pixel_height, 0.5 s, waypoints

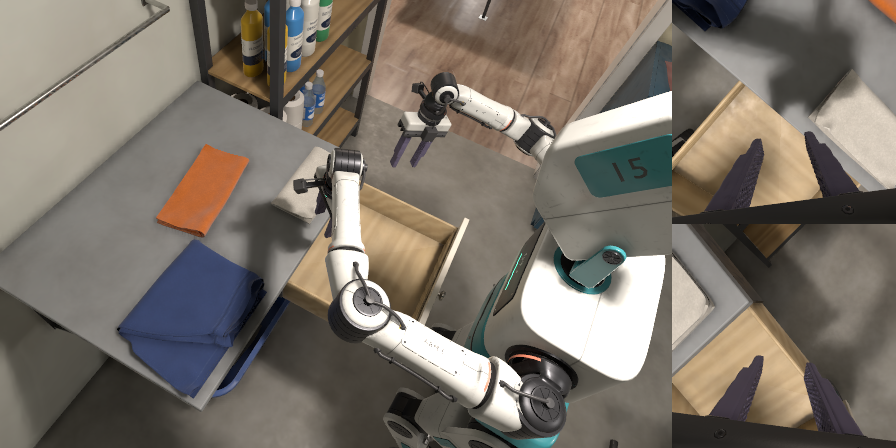R 315 966 868, -15 99 -7, 96 16 25, 55. L 85 929 618, -6 99 13, -38 -15 91, 55. Base. Camera 1201, 10 83 55, 99 -12 0

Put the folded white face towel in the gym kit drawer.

R346151228513502503500 L309207226502505501500 B501500500
